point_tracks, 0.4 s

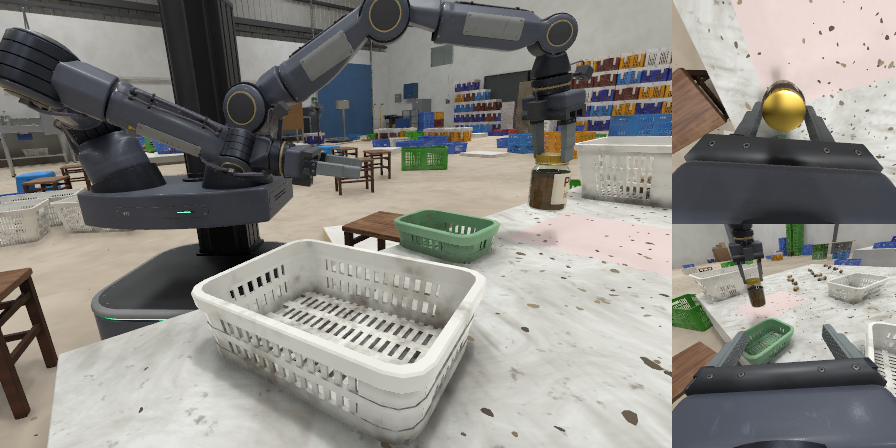R 35 -105 648, 99 14 -6, -10 29 -95, 109. L 450 -146 726, 21 92 32, 25 27 -93, 59. Camera 634, -5 -96 -28
0: (290.5, 158.3, 0.655)
1: (355.3, 162.5, 0.710)
2: (352.0, 171.8, 0.587)
10: (550.5, 92.6, 0.688)
11: (567.9, 154.2, 0.689)
12: (536.3, 151.3, 0.763)

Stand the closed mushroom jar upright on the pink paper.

0: (290.5, 158.3, 0.655)
1: (355.2, 162.5, 0.710)
2: (352.0, 171.8, 0.587)
10: (556.9, 122.5, 0.708)
11: (572.3, 181.8, 0.713)
12: (544.6, 177.1, 0.779)
